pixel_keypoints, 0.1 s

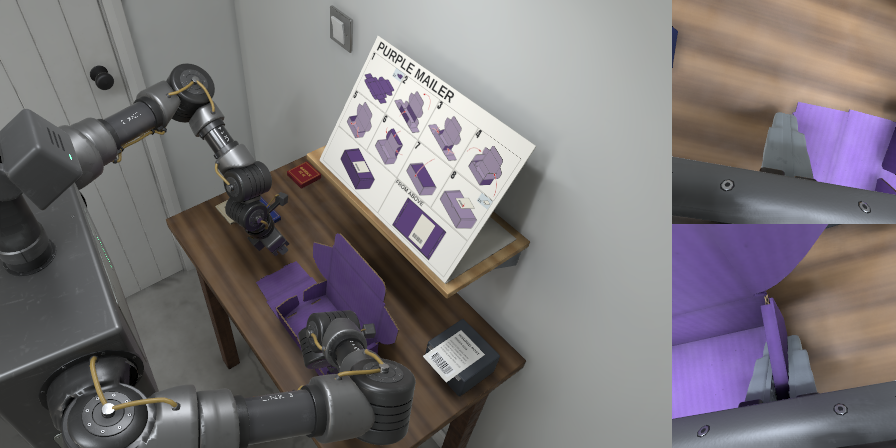R 63 309 1317, 47 32 82, 56 62 -56, 9. L -139 64 1490, 31 45 84, 59 60 -54, 0. Base. Camera 1212, 0 -67 -74

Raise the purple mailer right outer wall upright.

R501693503524696502530708504 L426510516448544514445537514 B500500500
